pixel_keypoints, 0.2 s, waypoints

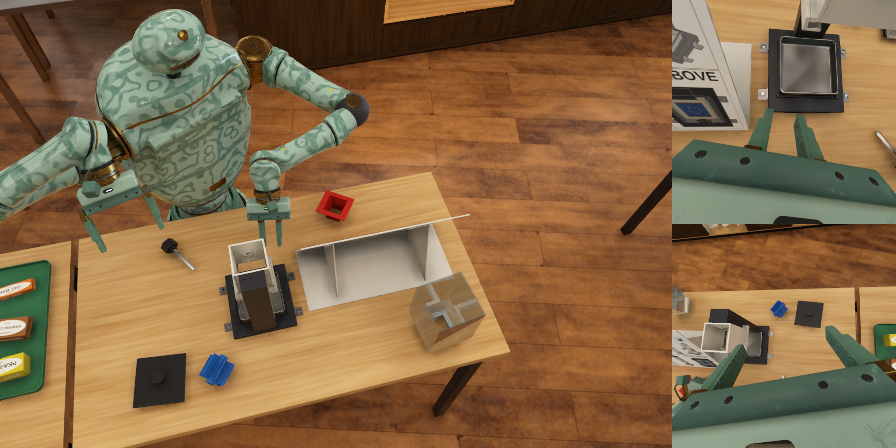R -422 21 1067, 27 87 41, -89 39 -25, 110. L -175 48 1408, 3 91 40, -100 4 -2, 30. Base. Camera 2109, 1 -55 -84

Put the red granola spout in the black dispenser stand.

R270434500326496500264532500 L446443511440505512457504512 B500500500
